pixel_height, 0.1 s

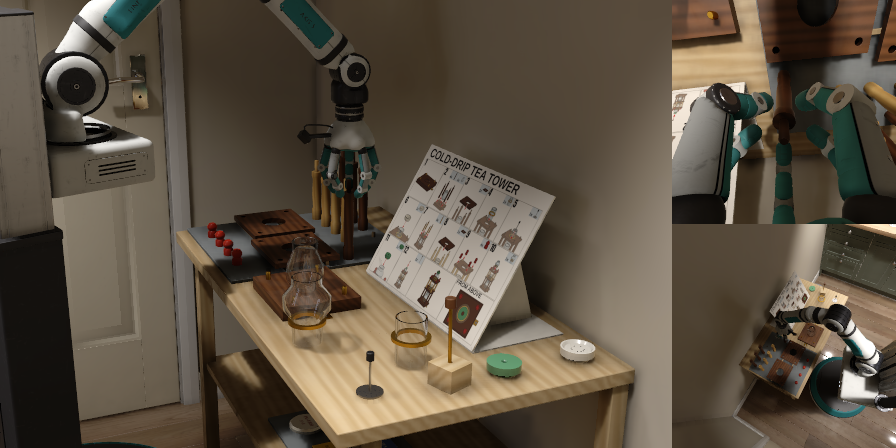R 28 547 1909, 0 100 0, 60 0 80, 47, tips 0 -30 147, 30 -10 147, 19 26 146, -19 26 146, -30 -10 146. Base. Camera 715, 0 31 95, 100 0 0

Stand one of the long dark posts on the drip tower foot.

R348196148500500500480t500511500i489504500m493491500r507491500l511504500 B500500500
